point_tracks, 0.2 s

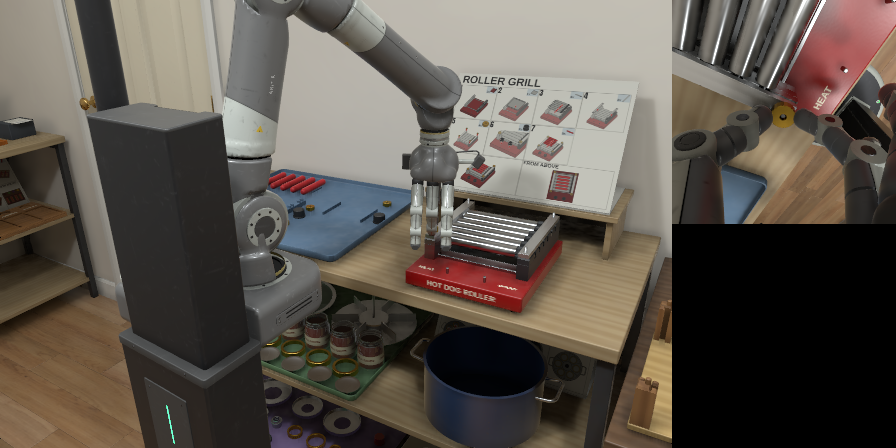R 208 -3 1259, 4 92 39, -18 39 -90, 20, tips 0 -23 175, 30 95 176, 0 20 177, -30 94 176. Base. Camera 620, -5 -92 -39
0: (432.7, 168.2, 1.212)
1: (431.7, 218.0, 1.277)
2: (431.0, 225.2, 1.241)
3: (0.000, -0.023, 0.175)
4: (0.030, 0.095, 0.176)
5: (0.000, 0.020, 0.177)
6: (-0.030, 0.094, 0.176)
base: (0.000, 0.000, 0.000)

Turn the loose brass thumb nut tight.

0: (432.7, 168.3, 1.212)
1: (433.8, 219.6, 1.268)
2: (428.8, 223.5, 1.250)
3: (0.000, -0.012, 0.171)
4: (0.030, 0.096, 0.175)
5: (0.000, 0.004, 0.171)
6: (-0.030, 0.095, 0.176)
